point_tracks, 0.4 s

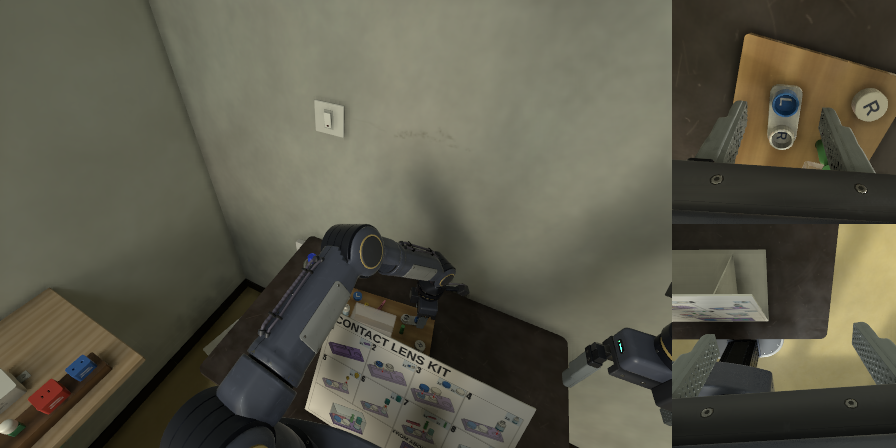R 401 243 424, 0 73 69, 91 28 -29, 110. L 255 274 906, 0 72 69, -19 68 -71, 59. Base. Camera 1589, 0 -72 -69
0: (686.6, 359.7, 0.341)
1: (565.7, 375.0, 0.443)
2: (675.4, 415.9, 0.405)
10: (427.6, 291.1, 0.823)
11: (419.5, 325.4, 0.878)
12: (419.1, 302.2, 0.934)
base: (0.000, 0.000, 0.000)

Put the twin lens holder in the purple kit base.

0: (686.4, 359.7, 0.341)
1: (565.7, 374.9, 0.443)
2: (675.4, 415.9, 0.405)
10: (425.6, 295.7, 0.837)
11: (417.7, 325.8, 0.900)
12: (417.6, 309.3, 0.940)
